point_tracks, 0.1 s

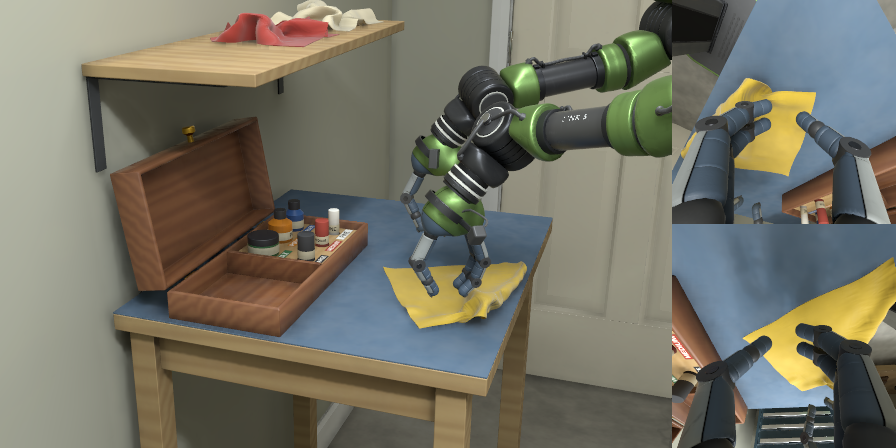R 167 0 1446, -4 98 20, 95 10 -30, 26, tips 0 -22 145, 12 21 147, -12 21 147. L 164 89 1244, -1 91 42, -97 9 -22, 27, tips 0 22 146, 12 -21 146, -12 -22 147. Base. Camera 559, 0 -94 -33
0: (437.7, 153.3, 1.422)
1: (419.8, 221.9, 1.453)
2: (446.4, 224.6, 1.439)
3: (0.000, -0.022, 0.145)
4: (0.012, 0.021, 0.147)
5: (-0.012, 0.021, 0.147)
10: (452.2, 208.8, 1.193)
11: (431.5, 285.1, 1.239)
12: (461.4, 281.7, 1.249)
13: (0.000, 0.022, 0.146)
14: (0.012, -0.021, 0.146)
15: (-0.012, -0.022, 0.147)
base: (0.000, 0.000, 0.000)

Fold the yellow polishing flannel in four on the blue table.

0: (418.7, 164.5, 1.410)
1: (403.4, 232.9, 1.447)
2: (430.5, 234.8, 1.435)
4: (0.012, 0.021, 0.146)
10: (442.0, 210.8, 1.200)
11: (423.0, 289.1, 1.238)
12: (451.2, 284.2, 1.254)
13: (0.000, 0.023, 0.145)
14: (0.012, -0.022, 0.146)
15: (-0.012, -0.022, 0.146)
